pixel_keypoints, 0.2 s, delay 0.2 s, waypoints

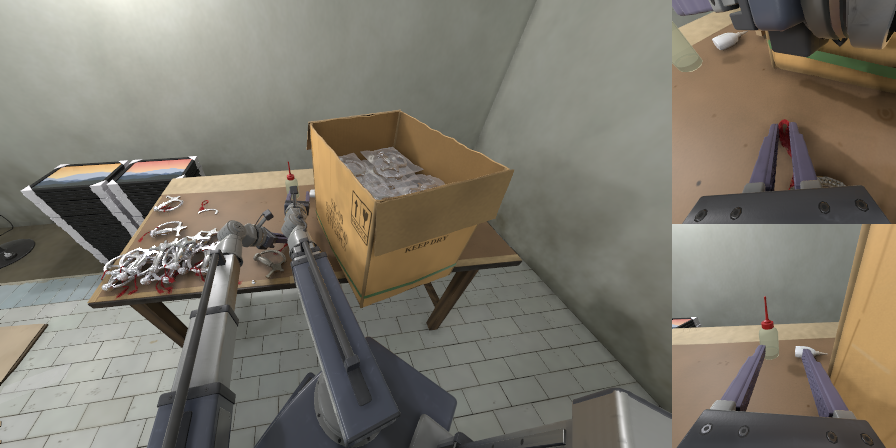R -142 -115 884, -8 -52 85, 99 4 12, 53. L -176 56 863, 51 12 85, 73 46 -50, 15. Camera 640, 0 -74 -68

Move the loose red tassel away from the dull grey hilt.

R460475500453453500472455500 L428517501454523504451518497
